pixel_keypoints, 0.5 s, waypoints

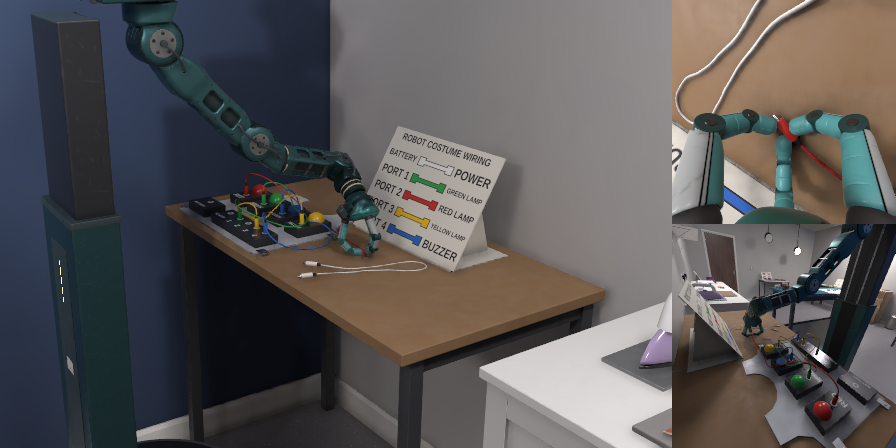R 77 78 2290, 15 99 6, -50 3 87, 16, tips 0 -18 136, 14 8 137, -13 8 137. Base. Camera 825, 0 -94 -33

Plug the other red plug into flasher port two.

R522476500531545503527545497t500503498i495497496m505497497 B500500500
